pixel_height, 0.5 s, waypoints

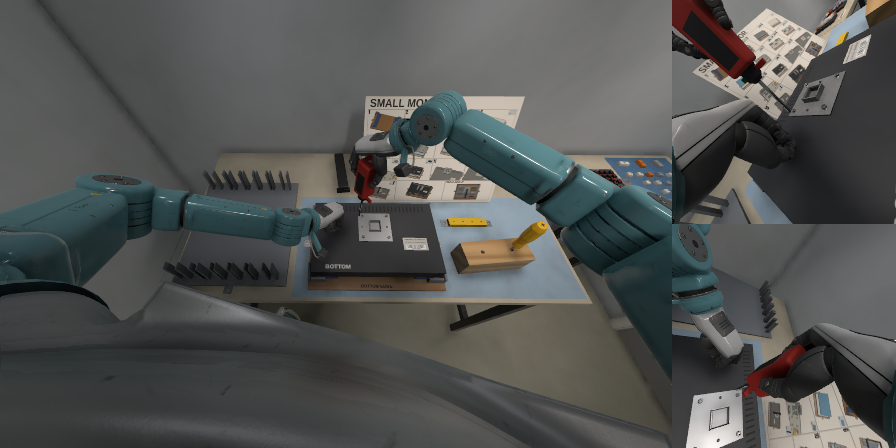R 75 427 405, 0 100 1, -76 -1 64, 34, tips 26 21 124, 20 72 125, 3 69 125. L 0 596 362, 13 98 16, -61 21 -76, 0, tips 14 -42 123, 22 -50 126, 4 -50 125. Base. Head 16 58. Camera 663, 0 85 53, 100 0 0

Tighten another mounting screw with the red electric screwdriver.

R395168260499560500486t492529491i500482495m501492497 L335227061500500500500t501496499i499503498m500501499
